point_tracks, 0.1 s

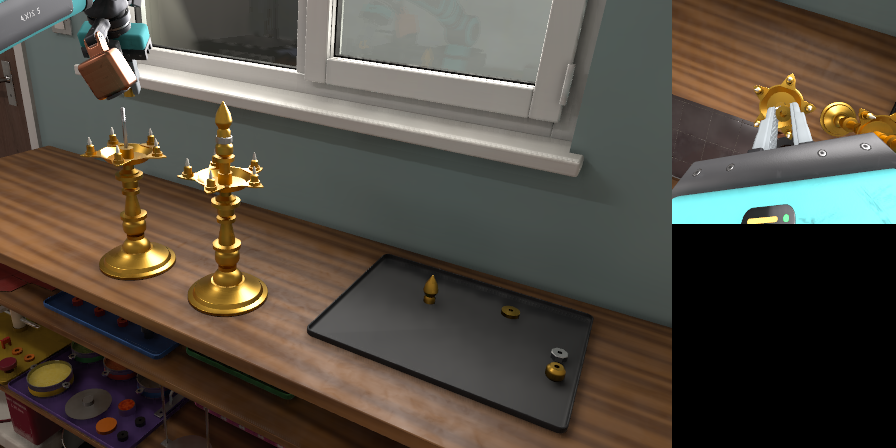R -396 -262 1064, -5 66 75, 100 3 4, 19. Base. Camera 622, 6 -90 -42
0: (111.3, 27.3, 0.974)
1: (116.7, 84.9, 1.063)
2: (137.3, 85.7, 1.065)
base: (0.000, 0.000, 0.000)

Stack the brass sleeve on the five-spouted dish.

0: (103.8, 36.8, 0.983)
1: (113.7, 93.2, 1.073)
2: (124.3, 93.7, 1.074)
